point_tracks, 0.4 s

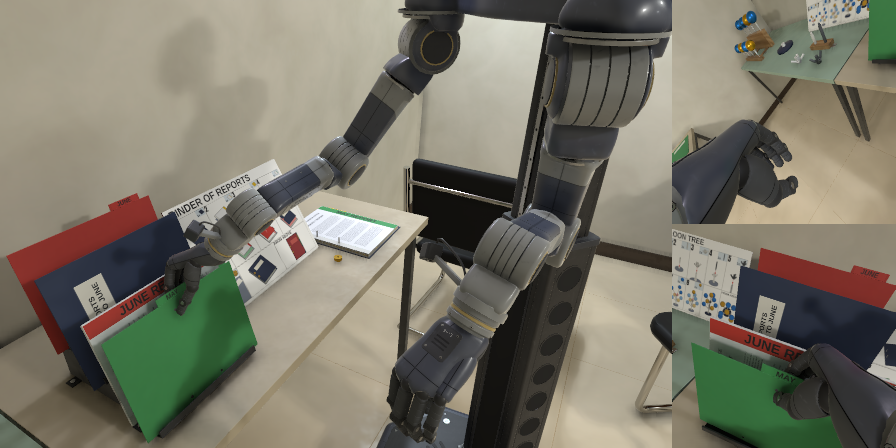R -295 155 877, -21 97 10, -86 -23 46, 0, tips 15 41 124, 21 54 125, 4 52 125, -13 51 122, -28 51 110. L 106 242 604, 1 89 46, 83 -26 49, 20, tips 15 -29 124, 21 -64 126, 4 -64 125, -12 -65 122, -28 -67 109. Base. Camera 739, -1 -88 -47
0: (189.1, 243.9, 0.865)
1: (181.7, 307.5, 0.873)
2: (174.1, 304.1, 0.882)
3: (0.015, 0.041, 0.124)
4: (0.021, 0.054, 0.125)
5: (0.004, 0.052, 0.125)
6: (-0.013, 0.051, 0.122)
7: (-0.028, 0.051, 0.110)
10: (424.7, 338.9, 0.548)
11: (428.3, 403.4, 0.614)
12: (405.4, 417.8, 0.594)
13: (0.015, -0.029, 0.124)
14: (0.021, -0.064, 0.126)
15: (0.004, -0.064, 0.125)
16: (-0.012, -0.065, 0.122)
17: (-0.028, -0.067, 0.109)
base: (0.000, 0.000, 0.000)

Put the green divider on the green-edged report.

0: (186.3, 229.8, 0.851)
1: (178.7, 294.5, 0.859)
2: (171.1, 291.2, 0.868)
3: (0.017, 0.062, 0.115)
4: (0.020, 0.043, 0.120)
5: (0.005, 0.047, 0.123)
6: (-0.012, 0.047, 0.120)
7: (-0.027, 0.050, 0.109)
10: (424.6, 338.9, 0.548)
11: (428.1, 403.5, 0.613)
12: (405.5, 417.6, 0.594)
13: (0.015, -0.030, 0.124)
14: (0.021, -0.065, 0.126)
